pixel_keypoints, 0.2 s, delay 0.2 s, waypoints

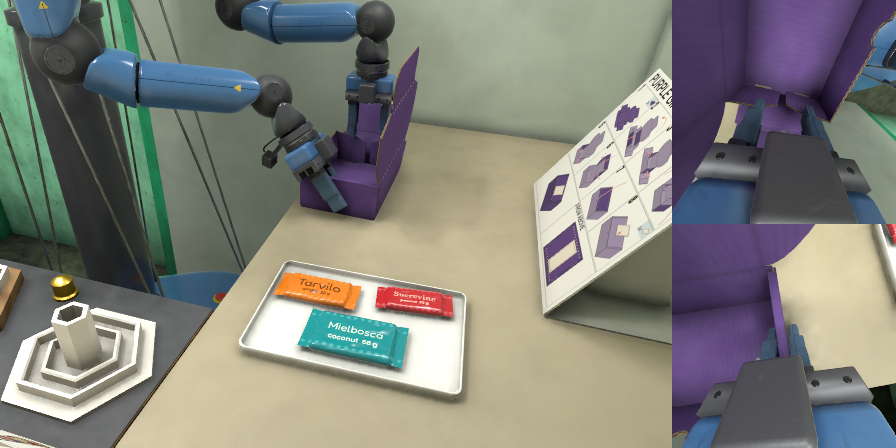R 7 -43 917, 54 82 21, -30 42 -85, 17. L 69 -197 1067, -3 84 54, -96 -16 21, 55. Base. Camera 483, 4 -84 -54

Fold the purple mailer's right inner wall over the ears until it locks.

R466393505505468502501478507 L534280502512361502549368501 B500500500
